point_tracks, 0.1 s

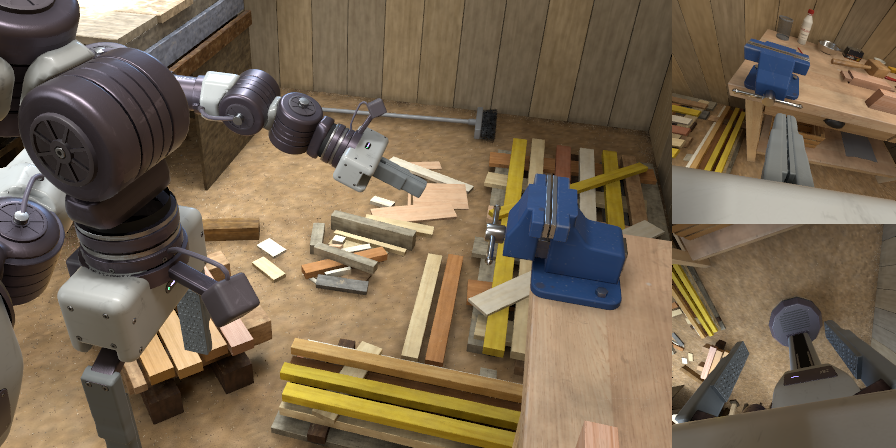R -133 128 511, 0 82 57, -28 55 -79, 104. L 139 -48 1008, 89 46 0, -28 55 -79, 0. Camera 1536, 0 -82 -57
0: (137.6, 266.6, 0.443)
1: (198.5, 333.7, 0.560)
2: (120.7, 454.2, 0.462)
10: (356.6, 155.0, 1.007)
11: (425.3, 194.6, 1.000)
12: (427.5, 187.9, 1.016)

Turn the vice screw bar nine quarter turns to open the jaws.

0: (137.3, 266.7, 0.443)
1: (198.4, 333.8, 0.560)
2: (120.6, 454.3, 0.462)
10: (361.2, 163.6, 1.032)
11: (433.2, 192.8, 1.012)
12: (435.3, 186.2, 1.028)
